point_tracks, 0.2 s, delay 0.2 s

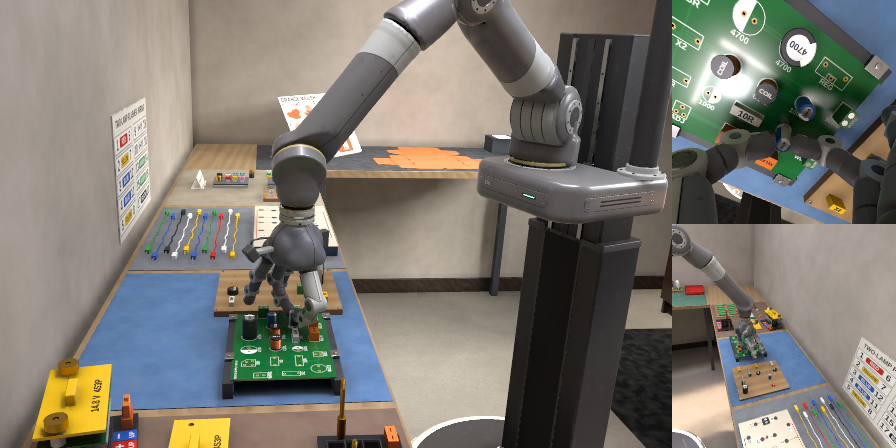R -76 163 1121, -5 95 31, -59 -28 75, 12, tips 0 -20 158, 30 105 171, 0 16 160, -30 105 171. Base. Camera 518, 3 -96 -29
0: (294.6, 251.5, 1.083)
1: (297.3, 318.5, 1.109)
2: (287.4, 311.4, 1.133)
3: (0.000, -0.020, 0.158)
4: (0.030, 0.105, 0.171)
5: (0.000, 0.016, 0.160)
6: (-0.030, 0.105, 0.171)
base: (0.000, 0.000, 0.000)

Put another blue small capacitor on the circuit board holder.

0: (294.6, 253.3, 1.084)
1: (295.3, 318.8, 1.114)
2: (289.2, 314.4, 1.129)
3: (0.000, -0.018, 0.157)
5: (0.000, 0.012, 0.158)
